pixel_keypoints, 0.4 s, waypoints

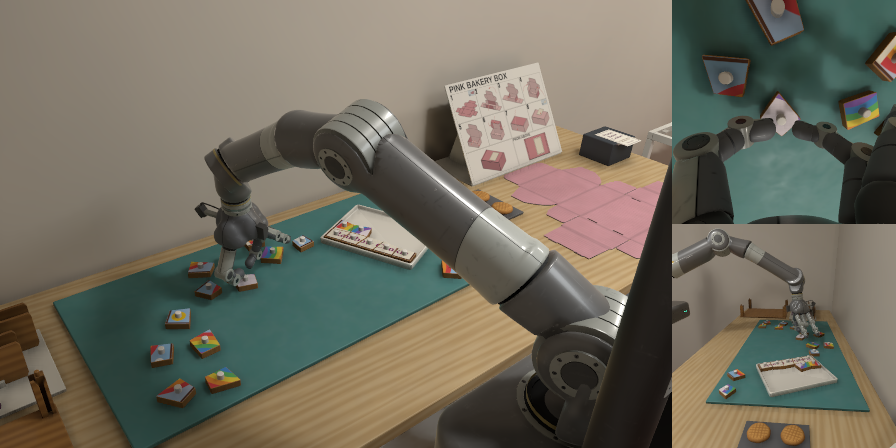R -199 102 1322, -1 77 64, 47 -56 68, 18, tips 0 -22 158, 30 123 158, 0 19 160, -30 123 158. Base. Camera 806, 0 -86 -51

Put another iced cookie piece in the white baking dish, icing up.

R404514505406581508412571501t500506500i500501499m500492500r500502498 B500500500
